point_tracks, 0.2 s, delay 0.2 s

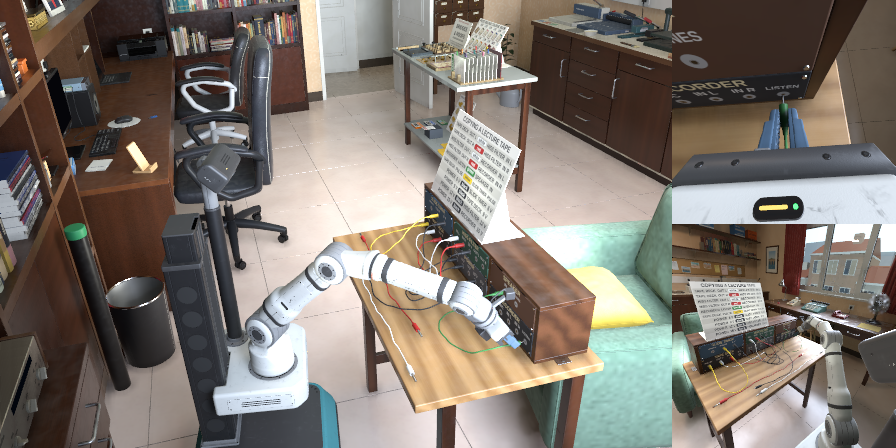R 474 315 1611, 67 58 47, 23 44 -87, 10. Camera 1862, -7 -88 -47
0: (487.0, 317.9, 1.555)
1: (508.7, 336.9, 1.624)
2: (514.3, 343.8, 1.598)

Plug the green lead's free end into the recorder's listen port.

0: (491.9, 316.9, 1.557)
1: (514.4, 337.1, 1.622)
2: (518.1, 341.6, 1.604)
